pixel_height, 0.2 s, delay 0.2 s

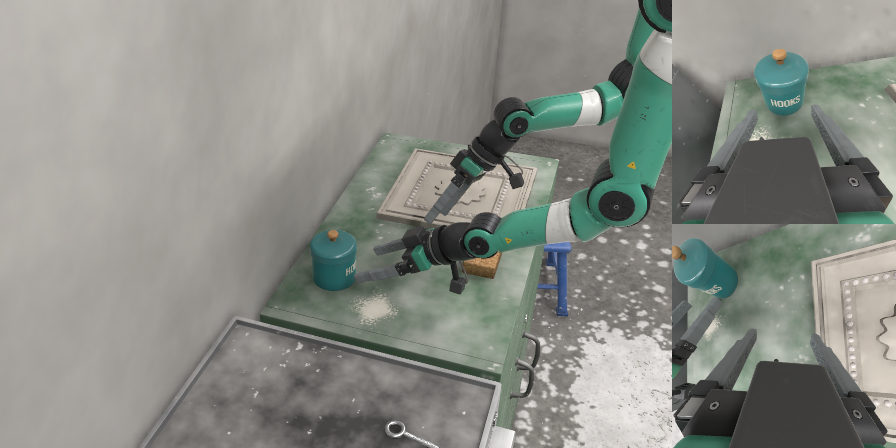R 186 849 1235, -54 84 -6, 45 35 82, 80. L 44 861 1090, -77 52 37, 44 0 90, 80. Camera 922, -2 58 82, 100 3 0

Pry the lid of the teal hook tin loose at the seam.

R438212073500500500500 L361261057501500503500
